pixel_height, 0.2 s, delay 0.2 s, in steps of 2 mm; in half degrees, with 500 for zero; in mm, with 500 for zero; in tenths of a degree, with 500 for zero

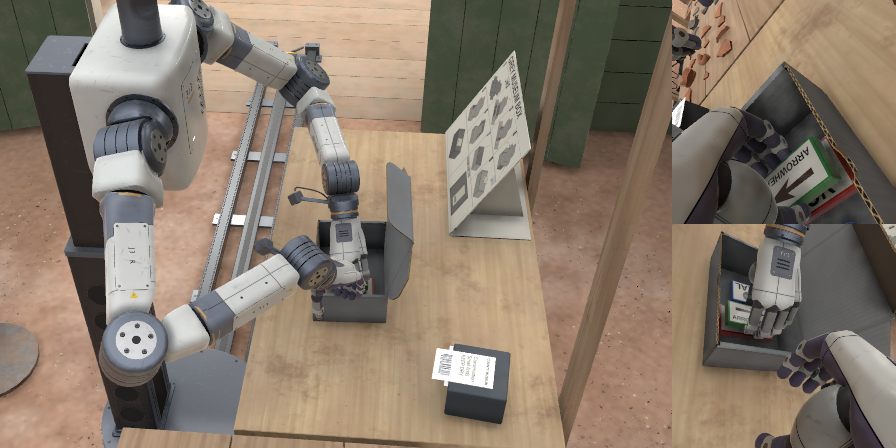R -8 1181 1117, 0 100 -1, 53 1 85, 55, tips 15 11 124, 21 82 126, 4 82 125, -13 82 122, -27 84 109. L 26 1289 1289, 17 99 -1, 4 0 100, 41, tips 15 -17 124, 21 -73 125, 4 -73 125, -12 -71 121, -28 -69 109. Base. Camera 2134, 0 66 75, 100 0 0

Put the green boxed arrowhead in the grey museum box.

R329301476500500500499t500500500i500501500m500500500r500500500l500500500 L346279419500500500486t500488498i500507499m500503500r499502499l500500500 B500500500
